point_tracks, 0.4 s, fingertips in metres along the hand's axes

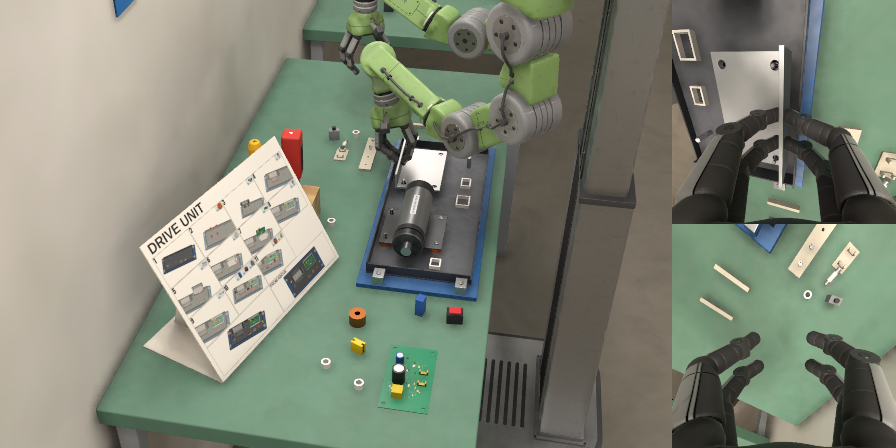R 74 -410 2311, 1 80 60, -90 27 -34, 51, tips 19 -34 147, 18 33 146, -18 33 146, -18 -33 146. L 153 -162 2151, 23 81 54, -95 7 31, 0, tips 18 5 144, 18 -9 146, -18 -8 146, -18 5 144. Base. Camera 1246, -2 -79 -61
0: (364.1, 19.2, 2.239)
1: (376.1, 60.0, 2.323)
2: (351.5, 65.9, 2.299)
3 thumb: (0.019, -0.034, 0.147)
4 index: (0.018, 0.033, 0.146)
5 middle: (-0.018, 0.033, 0.146)
6 ring: (-0.018, -0.033, 0.146)
10: (389.1, 111.0, 2.086)
11: (395.1, 155.4, 2.154)
12: (403.3, 154.6, 2.148)
13 thumb: (0.018, 0.005, 0.144)
14 index: (0.018, -0.009, 0.146)
15 middle: (-0.018, -0.008, 0.146)
16 ring: (-0.018, 0.005, 0.144)
base: (0.000, 0.000, 0.000)

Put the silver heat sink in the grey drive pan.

0: (364.2, 19.2, 2.239)
1: (376.2, 60.0, 2.323)
2: (351.5, 65.9, 2.299)
5 middle: (-0.018, 0.034, 0.146)
6 ring: (-0.018, -0.034, 0.147)
10: (389.1, 114.1, 2.092)
11: (395.2, 158.3, 2.160)
12: (403.4, 157.5, 2.154)
13 thumb: (0.018, -0.020, 0.129)
14 index: (0.018, 0.038, 0.101)
15 middle: (-0.018, 0.039, 0.102)
16 ring: (-0.018, -0.032, 0.120)
